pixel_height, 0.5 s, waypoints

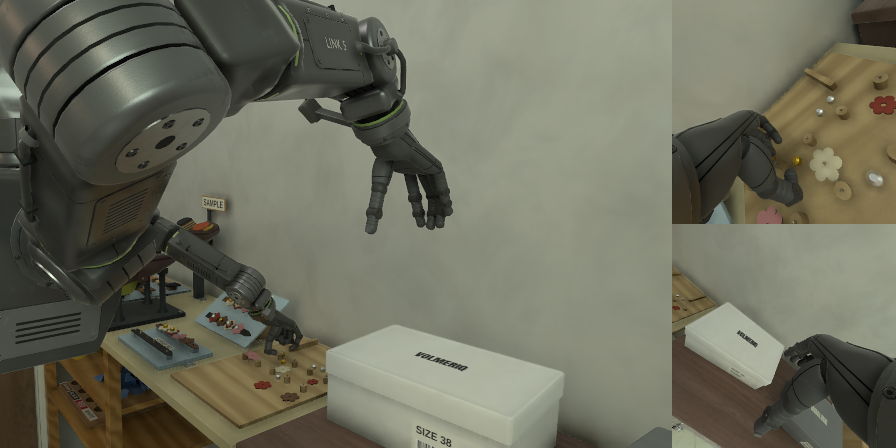R 79 76 613, 0 100 0, 73 0 68, 81, tips 13 -10 103, 18 89 104, 3 90 105, -11 90 102, -24 88 86. L -114 463 1160, 0 100 0, -74 0 -67, 24, tips 13 -13 90, 13 -64 92, 6 -37 62, -8 -34 55, -18 -33 50. Base. Camera 494, 0 13 99, 100 -2 0

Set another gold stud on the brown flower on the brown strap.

L282362008500500500491t501494500i501508500m500500500l500500499 B500500500
